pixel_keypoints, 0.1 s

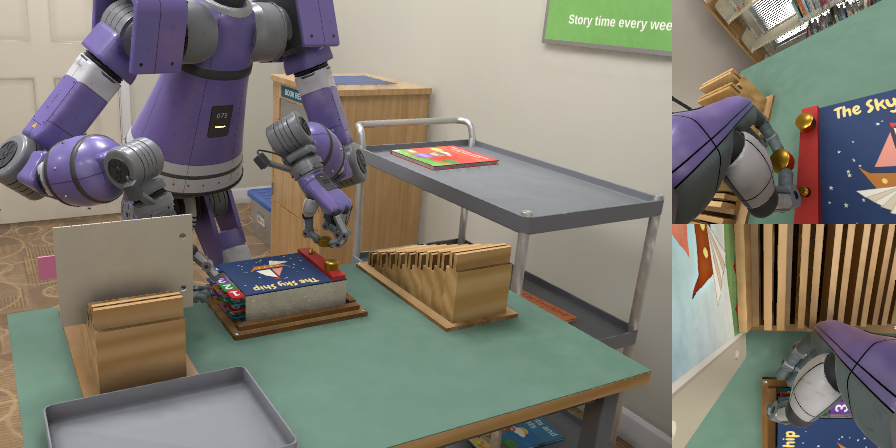R -209 97 1106, 84 54 7, -53 78 32, 27, tips 15 26 124, 21 68 125, 4 68 125, -12 69 122. L -20 42 1295, -4 95 32, -81 -22 54, 11, tips 18 -29 107, 18 -64 108, 7 -45 63, -10 -42 56. Base. Camera 538, 4 -95 -31

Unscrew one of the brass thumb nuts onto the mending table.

R307529500378570499363607501t500500500i500501500m500500500r500500500 L516447483509537482517541485t500494497i501508496m500500500r500500500 B500500500
